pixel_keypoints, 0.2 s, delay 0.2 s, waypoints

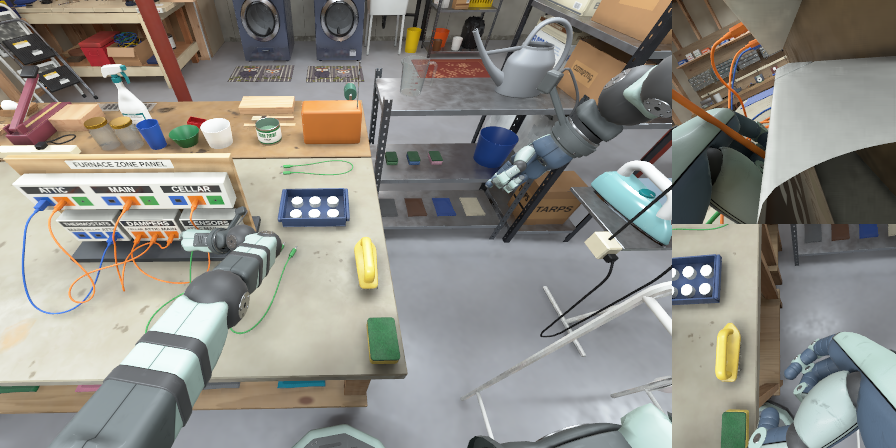R 268 -67 493, -76 61 22, 28 -1 96, 20, tips 14 17 91, 14 62 92, 5 37 62, -8 34 55. L -387 47 773, -45 21 87, 89 14 43, 0, tips 12 -30 89, 16 -48 92, 5 -38 53, -8 -36 47. Base. Head -8 49. Camera 677, 0 -66 -75

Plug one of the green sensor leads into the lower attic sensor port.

R713373504653439498647444508t500500500i500500500m500500499r500500501 L361512502363525500359524504t504494497i501507495m500500504r500501503 B500499500
